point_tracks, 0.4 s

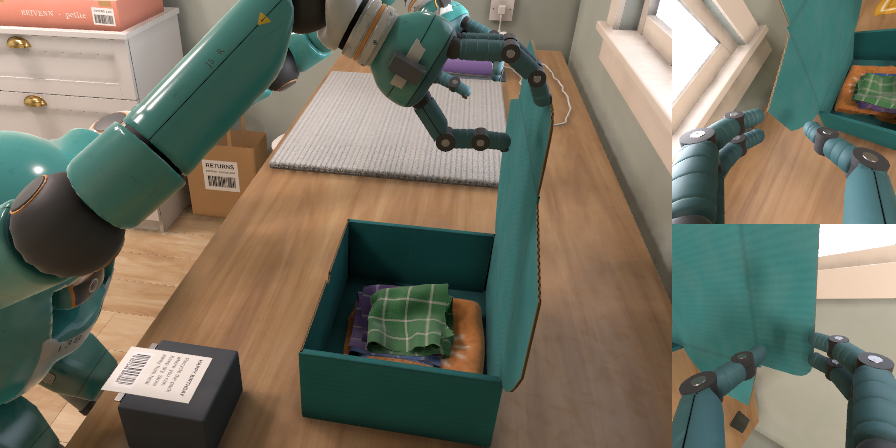R 173 -103 573, 87 48 10, 45 -71 -54, 41, tips 0 -26 144, 12 32 147, -12 32 147. L 225 -228 923, 49 84 -24, -86 51 3, 39, tips 0 29 145, 12 -28 146, -12 -28 147. Base. Camera 1382, 0 -85 -53
0: (406.2, 54.3, 0.561)
1: (493.4, 141.6, 0.589)
2: (532.2, 90.7, 0.556)
3: (0.000, -0.026, 0.144)
4: (0.012, 0.032, 0.147)
5: (-0.012, 0.032, 0.147)
10: (437.4, 20.2, 0.952)
11: (461.8, 87.7, 0.924)
12: (494.5, 68.0, 0.922)
13: (0.000, 0.029, 0.145)
14: (0.012, -0.028, 0.146)
15: (-0.012, -0.028, 0.147)
base: (0.000, 0.000, 0.000)

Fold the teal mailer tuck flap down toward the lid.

0: (407.3, 49.4, 0.559)
1: (492.7, 139.5, 0.588)
2: (533.9, 86.5, 0.554)
3: (0.000, -0.032, 0.145)
4: (0.012, 0.032, 0.146)
5: (-0.012, 0.032, 0.146)
10: (437.8, 20.5, 0.952)
11: (462.3, 87.9, 0.924)
12: (494.8, 68.4, 0.922)
